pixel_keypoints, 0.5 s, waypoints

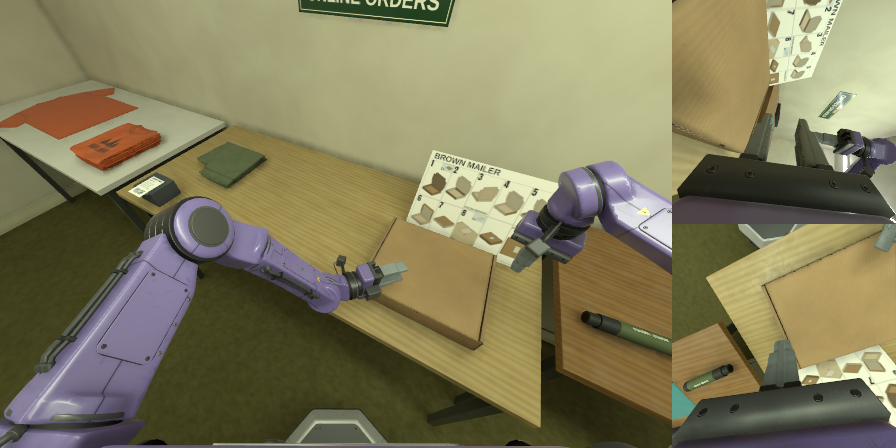R 400 88 541, 0 67 74, -75 -48 44, 0. L 168 127 660, 93 -18 31, 10 -69 -72, 34. Base. Head 0 48. Camera 742, 0 -67 -74

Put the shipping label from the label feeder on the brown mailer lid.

R715503502 L521587500564561500559578500 B510501647
